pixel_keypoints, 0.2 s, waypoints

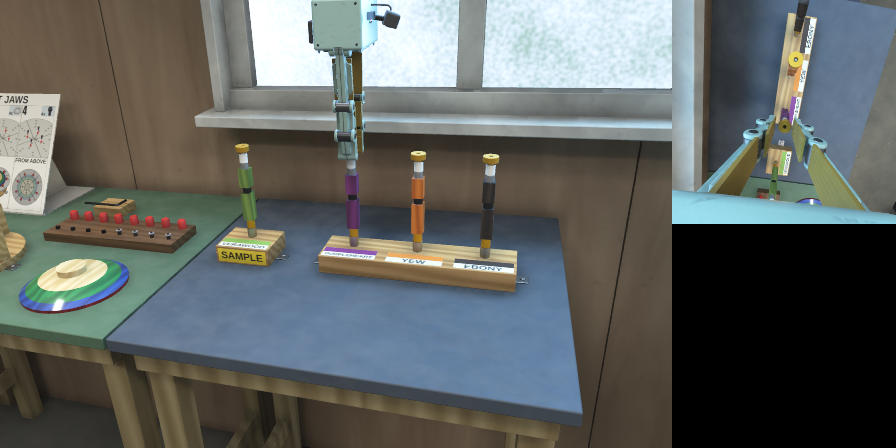R 26 -143 1006, 5 91 41, -27 40 -87, 34. Base. Camera 515, -5 -91 -41

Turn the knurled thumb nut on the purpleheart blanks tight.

R511273500515370503512385496 B500500500
